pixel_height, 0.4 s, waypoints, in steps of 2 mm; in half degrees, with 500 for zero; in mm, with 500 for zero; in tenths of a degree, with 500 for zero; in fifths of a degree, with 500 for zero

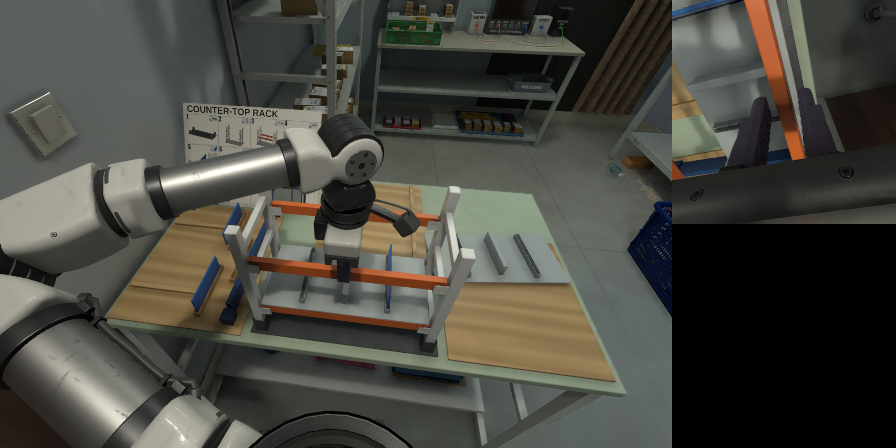R 15 420 321, 0 100 0, -14 0 -99, 24. Base. Head -2 45. Camera 1468, 0 70 71, 100 0 0

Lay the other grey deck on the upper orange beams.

R345255537 B500500500 E500501
